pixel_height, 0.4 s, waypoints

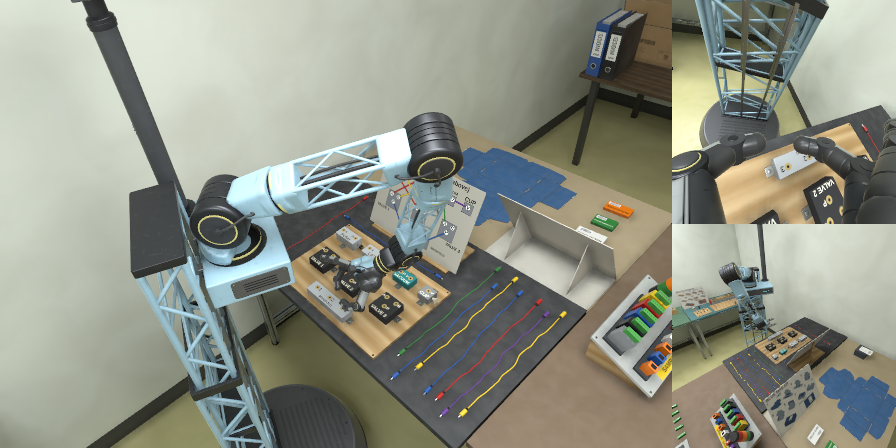R -127 1194 1028, -78 63 -1, -26 -30 92, 32, tips 0 -34 158, 30 125 157, 0 22 160, -30 125 157. Camera 1393, -7 66 75, 99 11 0

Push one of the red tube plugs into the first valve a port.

R320277173512497509488t500509500i500500500m500498500r500500500
